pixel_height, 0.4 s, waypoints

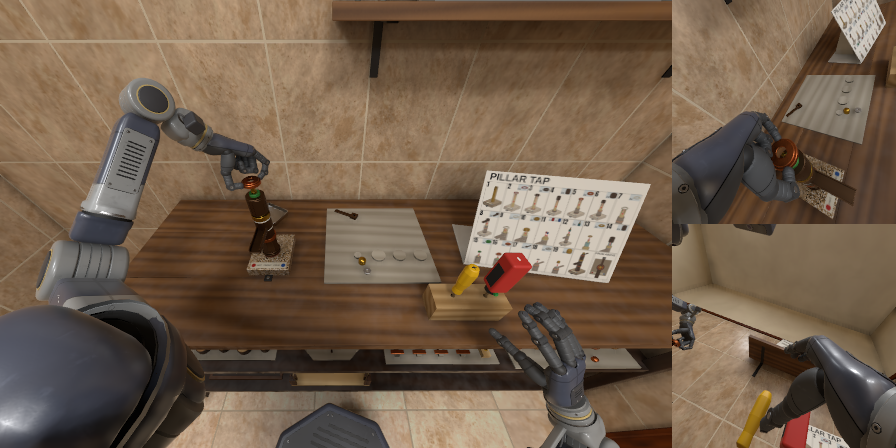R 332 437 172, -46 -7 89, -5 -99 -11, 96, tips 15 -12 123, 21 106 124, 4 106 125, -13 107 122, -28 104 102. L -210 321 471, 16 98 -15, -67 -1 -74, 26, tips 16 -19 107, 16 -75 107, 6 -45 63, -10 -43 56, -22 -42 51. Base. Head 18 44. Camera 612, 0 70 72, 100 0 0

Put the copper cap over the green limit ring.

R509325175t500500500i500500500r500500500 L253192268502500500485t500494499i501506498r500500500l500500500 B500500500
